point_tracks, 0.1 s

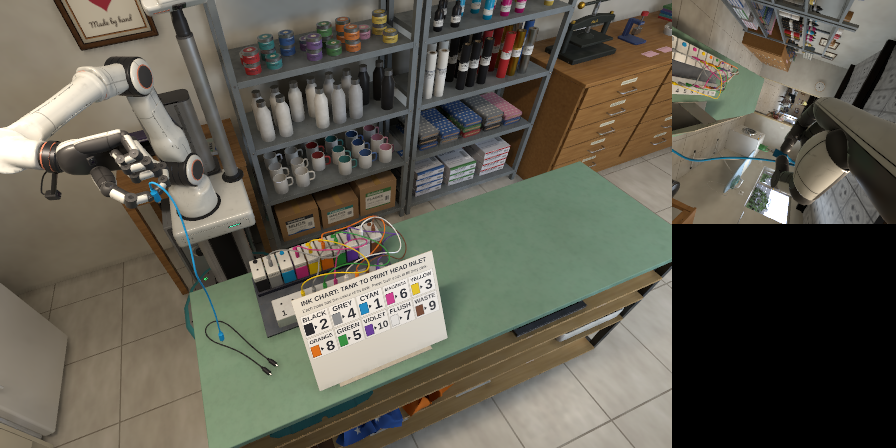R -377 -62 792, 79 60 -13, 56 -62 55, 0, tips 25 51 155, 26 78 157, 9 64 88, -15 62 79, -32 60 71. Base. Camera 1960, -7 -68 -73
0: (116.1, 160.9, 0.808)
1: (152.7, 196.4, 0.787)
2: (160.5, 190.9, 0.798)
3: (0.025, 0.051, 0.155)
4: (0.026, 0.078, 0.157)
5: (0.009, 0.064, 0.088)
6: (-0.015, 0.062, 0.079)
7: (-0.032, 0.060, 0.071)
base: (0.000, 0.000, 0.000)

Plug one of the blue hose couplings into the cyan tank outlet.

0: (116.3, 160.9, 0.808)
1: (152.9, 196.4, 0.787)
2: (160.7, 190.9, 0.798)
3: (0.028, 0.064, 0.149)
4: (0.028, 0.066, 0.150)
6: (-0.014, 0.062, 0.079)
7: (-0.031, 0.059, 0.072)
